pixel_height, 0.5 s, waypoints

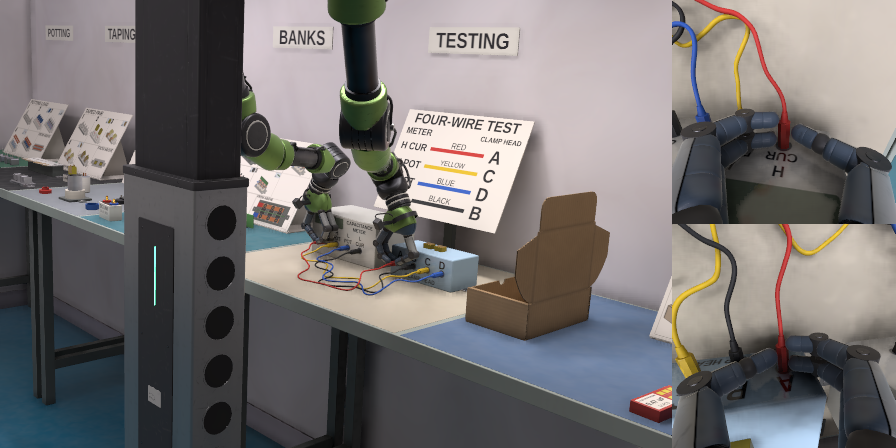R 165 491 1992, -8 99 11, -70 -14 70, 9, tips 0 -15 127, 12 10 131, -12 11 131. L -24 492 2196, 8 99 -12, -61 14 78, 13, tips 0 16 128, 12 -13 130, -12 -14 130. Base. Camera 528, 1 19 98, 100 -5 0

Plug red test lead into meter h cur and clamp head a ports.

R371239109500500500511t500496501i500508500m500506500 L297219108500500500508t500504501i500495500m500496500 B500500500
